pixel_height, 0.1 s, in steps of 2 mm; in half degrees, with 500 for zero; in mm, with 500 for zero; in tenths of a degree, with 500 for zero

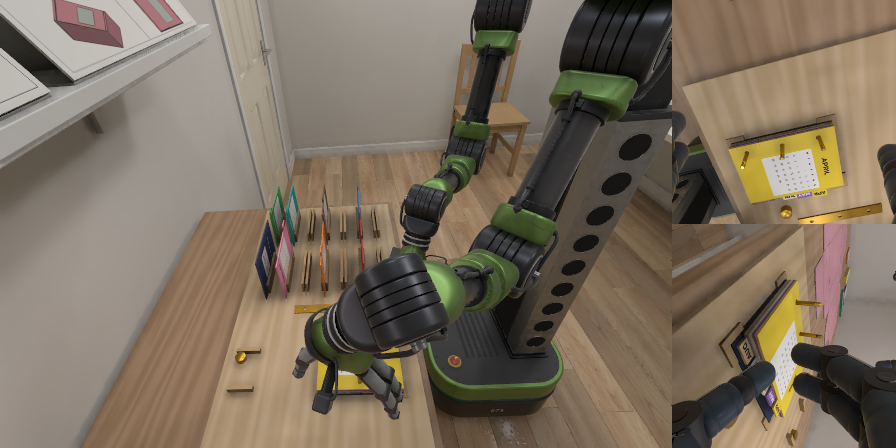R 83 581 443, -38 40 -83, -7 -91 -41, 11, tips 0 -15 145, 12 14 147, -12 13 146. L -22 489 242, 0 100 2, -94 0 35, 126, tips 0 75 145, 12 -74 147, -12 -74 147. Base. Camera 1452, -4 62 79, 100 7 0

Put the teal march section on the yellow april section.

R395286459509481512501t500500500i500499500m500500500 L344384482 B500500500
